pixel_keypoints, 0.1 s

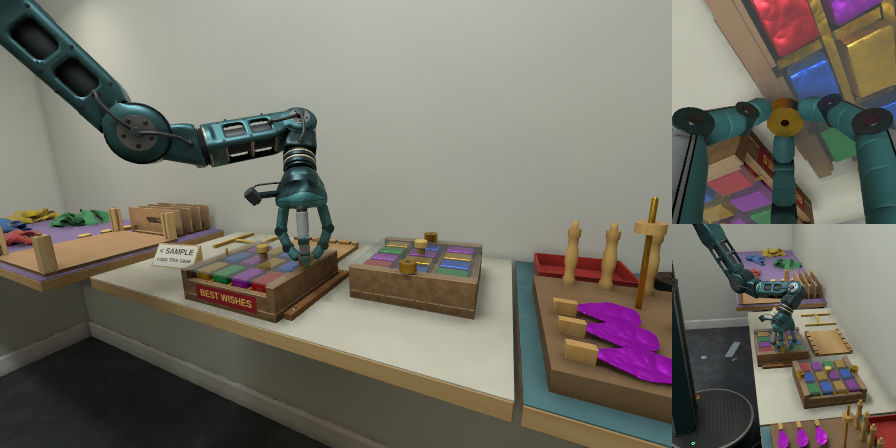R -57 57 585, 5 98 22, -7 -21 97, 25, tips 0 -20 152, 19 11 152, -18 10 152. Base. Camera 261, -4 -98 -21

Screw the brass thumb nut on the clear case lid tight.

R466448502471549496468537505t500498500i501501500m498501500
